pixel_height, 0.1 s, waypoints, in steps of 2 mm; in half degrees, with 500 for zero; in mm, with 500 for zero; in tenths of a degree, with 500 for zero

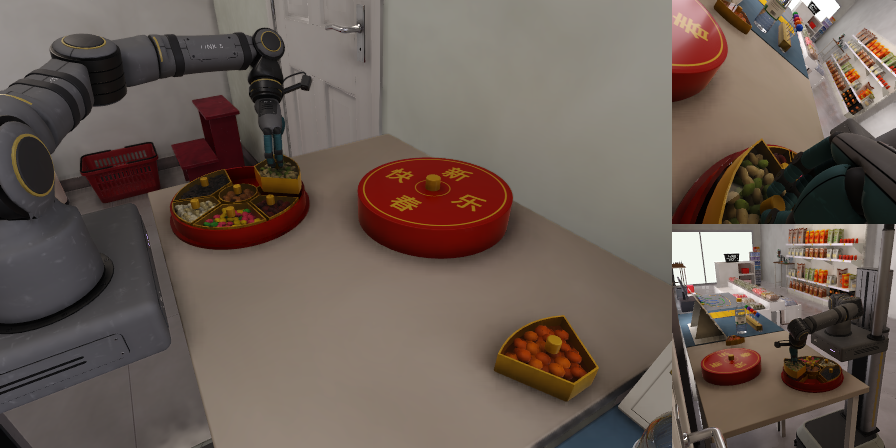R -129 324 735, 1 100 -6, 3 -6 -100, 7, tips 11 29 104, 18 49 105, 3 48 105. Base. Camera 1254, -3 54 84, 100 5 0

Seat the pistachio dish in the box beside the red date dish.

R278163462500500500493t501514495i499491496m501495497 B501501500
